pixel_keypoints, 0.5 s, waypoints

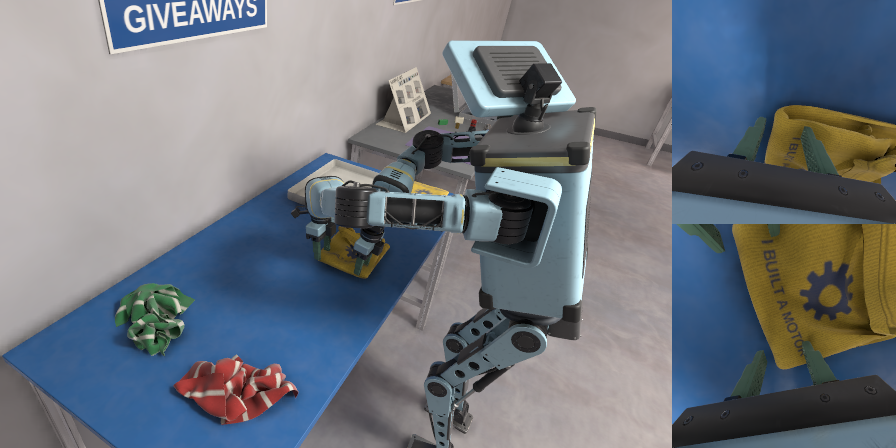R 82 133 1352, -17 79 59, 50 -44 74, 50. L -45 90 1398, 1 86 51, 49 -45 75, 50. Base. Camera 1694, 8 -83 -56

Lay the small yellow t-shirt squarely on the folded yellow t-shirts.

R533523505520575505530558505 L484498505491537505480553505 B500500500
